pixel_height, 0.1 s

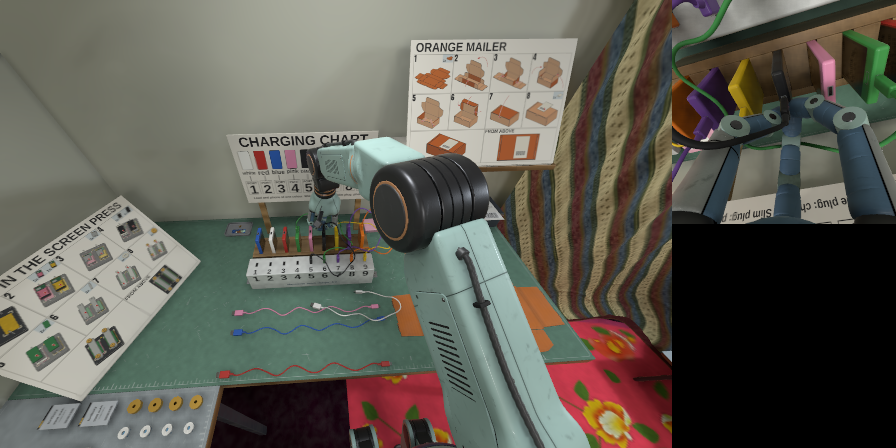R -36 552 544, -4 99 11, -76 -10 65, 2, tips 0 -3 146, 15 5 145, 5 6 144. Base. Camera 695, 0 71 71, 100 0 0

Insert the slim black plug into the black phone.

R324226139500503500499t500512493i485495493m509486491 B500500500
